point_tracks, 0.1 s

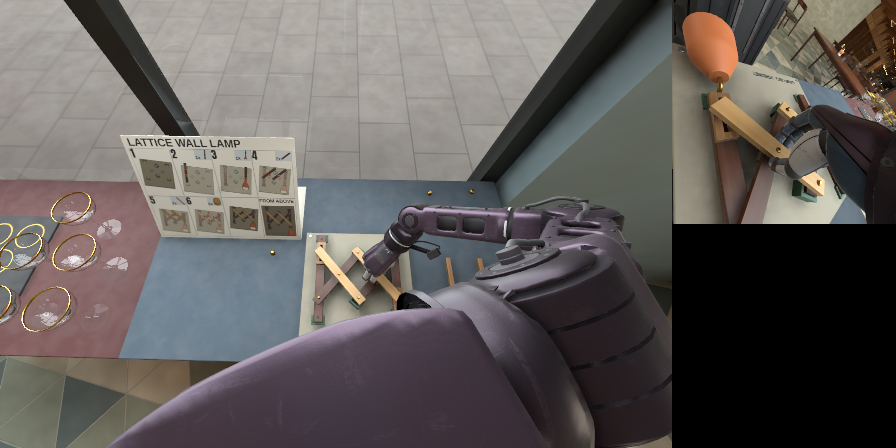R 109 130 715, 1 45 89, -78 56 -28, 19, tips 13 23 104, 20 55 105, 5 55 105, -8 34 51, -18 34 46. Base. Head -22 63. Camera 749, 0 -45 -89
0: (383.2, 257.1, 0.607)
1: (381.7, 267.9, 0.720)
2: (370.7, 277.0, 0.709)
3: (0.013, 0.023, 0.104)
4: (0.020, 0.055, 0.105)
5: (0.005, 0.055, 0.105)
6: (-0.008, 0.034, 0.051)
7: (-0.018, 0.034, 0.046)
base: (0.000, 0.000, 0.000)
head: (-0.390, 1.098)

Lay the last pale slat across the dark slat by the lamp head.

0: (383.0, 257.7, 0.610)
1: (381.9, 268.2, 0.723)
2: (370.3, 277.7, 0.711)
3: (0.013, 0.021, 0.104)
4: (0.020, 0.057, 0.105)
5: (0.005, 0.057, 0.105)
